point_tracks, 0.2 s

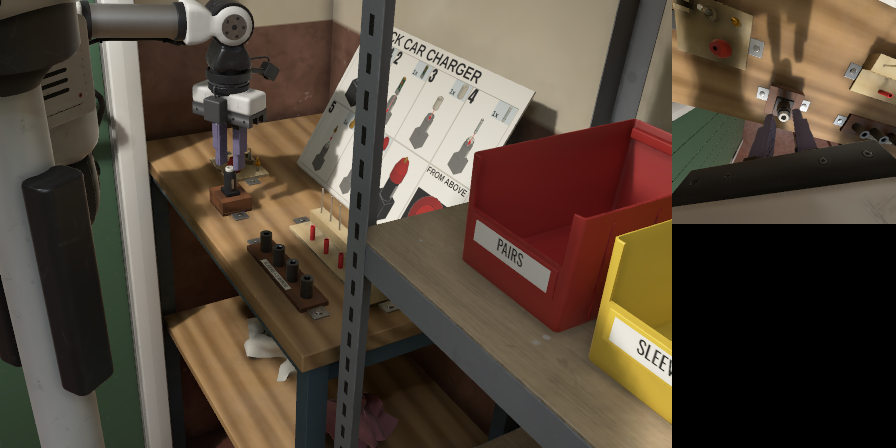R -172 -105 1201, -5 87 48, 86 28 -42, 24. Base. Camera 1447, 5 -87 -49
0: (228.0, 87.5, 1.144)
1: (218.4, 155.1, 1.211)
2: (240.3, 161.7, 1.192)
base: (0.000, 0.000, 0.000)

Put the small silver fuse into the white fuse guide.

0: (230.9, 76.2, 1.157)
1: (222.7, 144.1, 1.223)
2: (241.5, 149.6, 1.207)
